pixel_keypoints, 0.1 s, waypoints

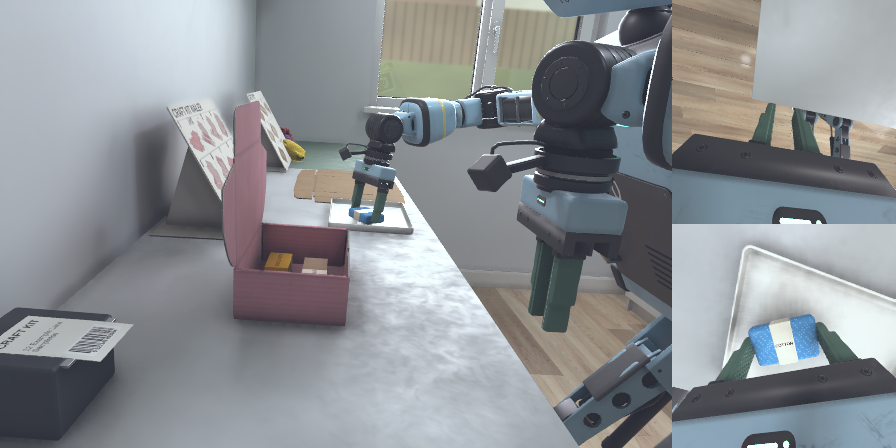R 71 -27 1290, -21 96 17, -50 -26 83, 82. L 202 83 505, -6 96 27, -1 -27 96, 24. Base. Camera 343, 6 -96 -27

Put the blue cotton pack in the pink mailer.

R539372476539452479518440474 L733444498701613500719643500 B500500500
